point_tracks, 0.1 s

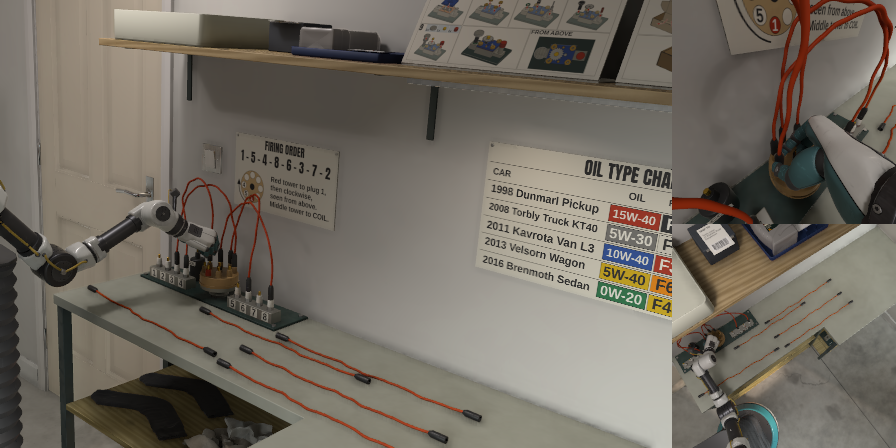R -381 85 2240, 8 63 77, 99 3 -13, 2, tips 17 34 124, 16 58 125, 7 45 63, -10 43 56, -22 42 50. Base. Camera 1595, 6 -97 -25
0: (199.8, 226.2, 2.147)
1: (205.0, 250.9, 2.241)
2: (212.1, 251.2, 2.238)
3: (0.017, 0.034, 0.124)
4: (0.016, 0.058, 0.125)
5: (0.007, 0.045, 0.063)
6: (-0.010, 0.043, 0.056)
7: (-0.022, 0.042, 0.050)
base: (0.000, 0.000, 0.000)

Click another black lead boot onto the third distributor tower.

0: (199.6, 227.1, 2.147)
1: (205.0, 251.8, 2.241)
2: (211.5, 252.1, 2.239)
3: (0.020, 0.067, 0.108)
4: (0.023, 0.024, 0.106)
